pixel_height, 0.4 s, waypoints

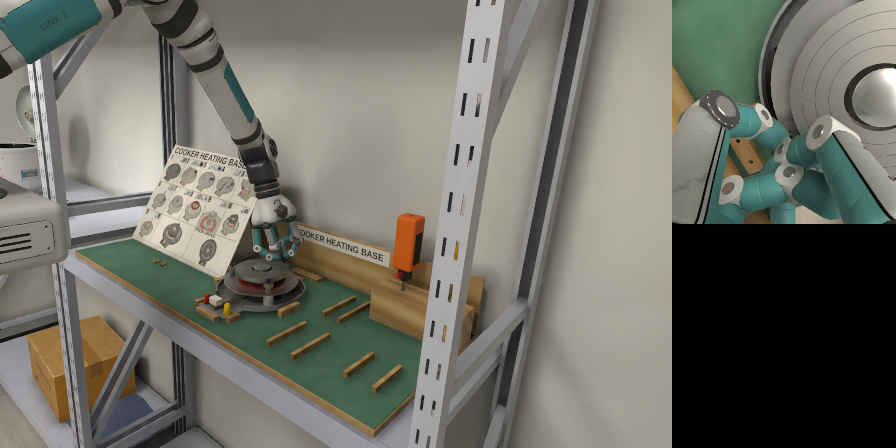R -94 369 962, 29 95 -13, -79 31 52, 5, tips 0 -8 131, -13 4 113, 7 10 133, -7 8 133, 22 7 87. Base. Camera 451, 2 28 96, 100 -6 0

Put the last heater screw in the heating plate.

R284258081500500500506t500497500i498501496m502503502r498504502l499500504
